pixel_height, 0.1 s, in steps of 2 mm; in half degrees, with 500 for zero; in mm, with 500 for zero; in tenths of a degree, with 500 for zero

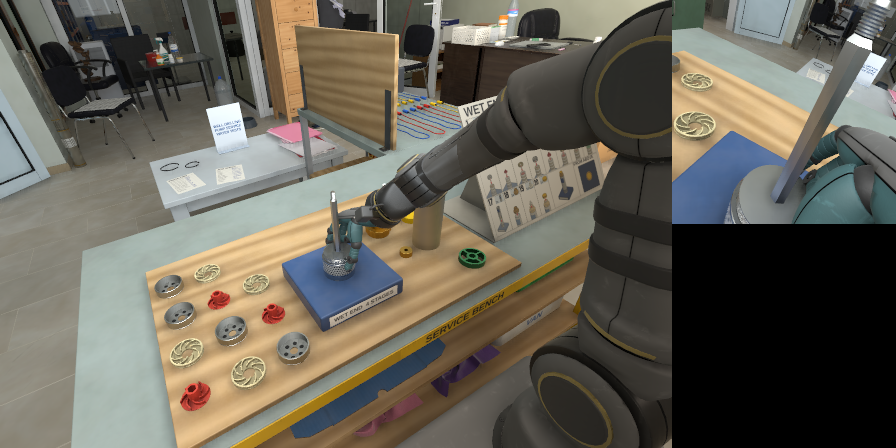R -24 408 508, -37 91 -21, -50 0 87, 38, tips 13 5 105, 13 73 105, 5 38 53. Base. Camera 1273, -4 56 83, 100 7 0

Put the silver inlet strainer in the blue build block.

R338253433500500500502t500498500i500502500m500500501 B500500500
